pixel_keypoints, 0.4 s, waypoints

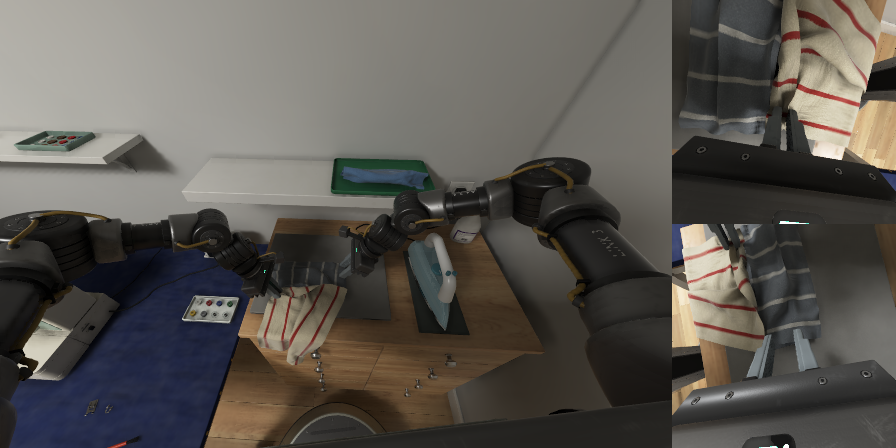R 25 140 691, -50 57 65, 6 -73 68, 28. L -181 209 687, 35 69 64, -7 70 -71, 9. Base. Head -5 45. Camera 1525, 0 -71 -71

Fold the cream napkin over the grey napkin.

R530537501 L417553519439595506441587498 B500500500
